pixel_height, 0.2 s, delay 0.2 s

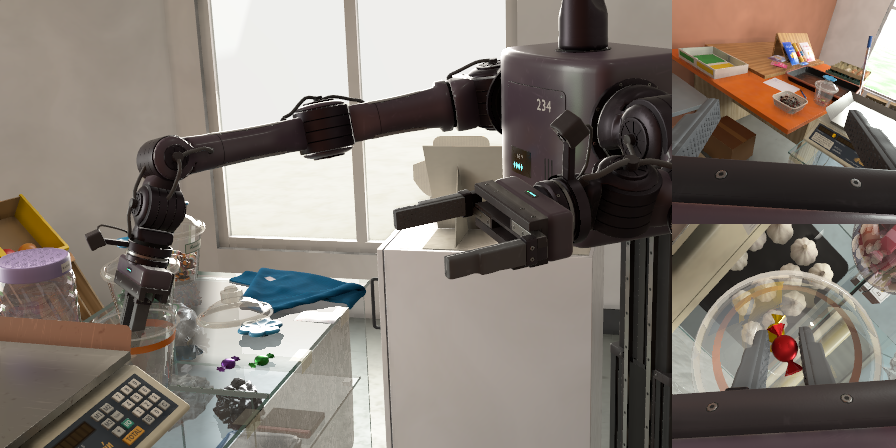R -353 553 1426, -29 94 -18, -52 0 85, 25. L 74 263 888, -95 7 -31, -32 -13 94, 110. Base. Camera 638, -2 26 96, 100 6 0

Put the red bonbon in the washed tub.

R130346070500500500514 L430239376500500500500 B500500500
